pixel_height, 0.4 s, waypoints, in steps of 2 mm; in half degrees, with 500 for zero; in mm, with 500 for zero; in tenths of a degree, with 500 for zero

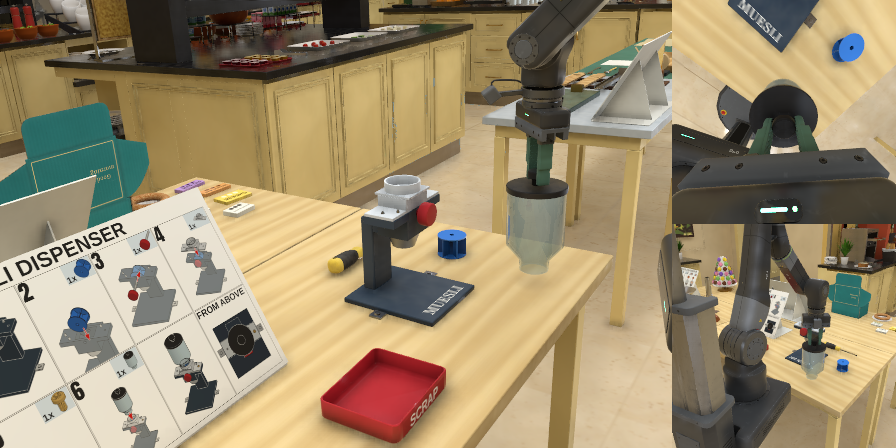R 327 357 1105, 0 100 0, -14 0 99, 31. Base. Camera 1325, -2 36 93, 100 6 0

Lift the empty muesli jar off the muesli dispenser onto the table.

R541190469500500500524 B500501500
